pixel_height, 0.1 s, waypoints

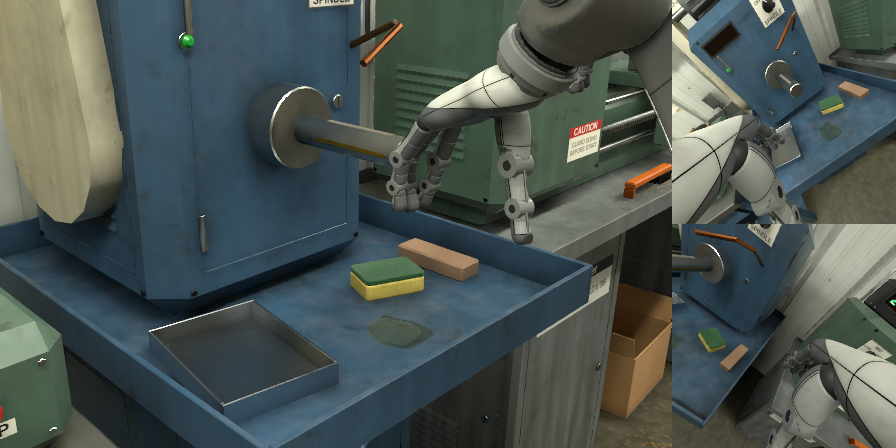R 391 193 1046, 0 100 0, -70 0 72, 104, tips 9 -10 133, 25 112 135, 7 113 135, -11 113 131. L 124 233 654, -1 100 0, 70 0 -72, 104, tips 9 10 133, 25 -112 135, 7 -113 135, -11 -113 131. Camera 483, 0 35 94, 100 0 0

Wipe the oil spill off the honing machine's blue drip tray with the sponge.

R615088290500500500500 L467227215500499499495t500499500i500502500m500502500r500502500
